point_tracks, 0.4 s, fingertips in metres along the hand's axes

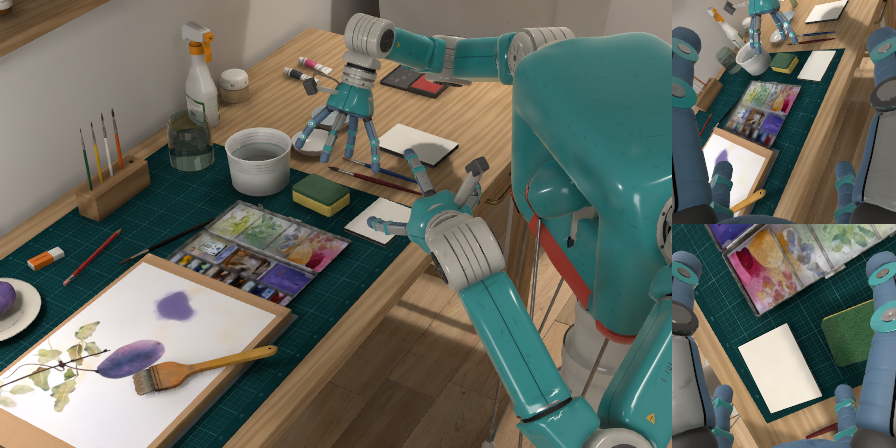R 3 -123 1793, -26 95 20, 29 -12 95, 126, tips 0 -73 123, 72 0 123, 0 72 123, -72 0 123. L 120 -25 1371, -14 -28 95, 95 -32 5, 126, tips 0 73 123, 73 0 123, 0 -73 123, -73 0 123. Camera 1812, -2 -81 -58
0: (354.6, 87.5, 1.770)
1: (324.2, 155.8, 1.724)
2: (348.2, 151.4, 1.863)
3 thumb: (0.000, -0.073, 0.123)
4 index: (0.072, 0.000, 0.123)
5 middle: (0.000, 0.072, 0.123)
6 ring: (-0.072, 0.000, 0.123)
10: (445.6, 229.9, 1.257)
11: (474.3, 186.9, 1.374)
12: (372.5, 221.6, 1.367)
13 thumb: (0.000, 0.073, 0.123)
14 index: (0.073, 0.000, 0.123)
15 middle: (0.000, -0.073, 0.123)
16 ring: (-0.073, 0.000, 0.123)

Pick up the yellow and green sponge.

0: (354.1, 99.7, 1.760)
1: (306.6, 165.2, 1.757)
2: (358.3, 155.5, 1.868)
10: (445.9, 229.7, 1.257)
11: (474.7, 186.7, 1.374)
12: (372.9, 221.3, 1.367)
